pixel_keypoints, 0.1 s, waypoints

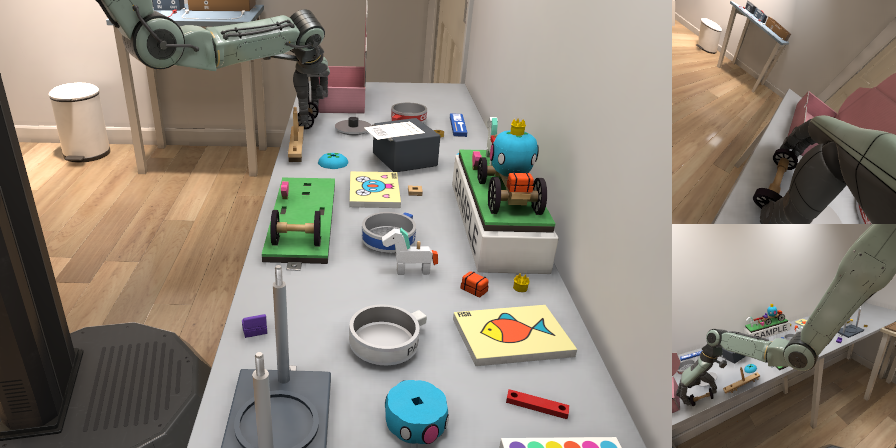R -74 -294 1585, 0 87 49, 11 -49 86, 79, tips 20 6 149, 31 105 150, 8 103 150, -14 49 79. Base. Camera 558, 0 -87 -49

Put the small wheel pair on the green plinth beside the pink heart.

R470261500469338504474322496t500499500i500499500m500498500r500500499 B500500500
